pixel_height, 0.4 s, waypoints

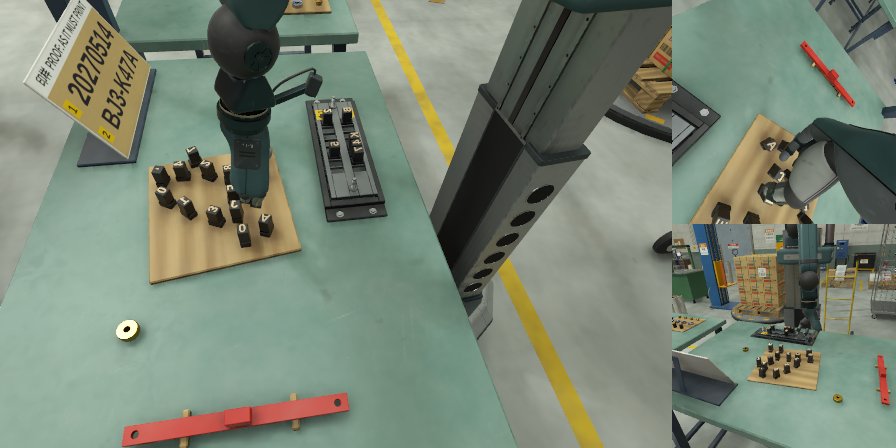R -111 445 412, -16 84 53, -3 53 -85, 22, tips 15 21 124, 15 73 125, 6 44 74. Base. Camera 555, 3 80 60, 100 -4 0

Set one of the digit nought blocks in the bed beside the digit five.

R238207104503475499501t500500500i500500500m500500500 B500500500
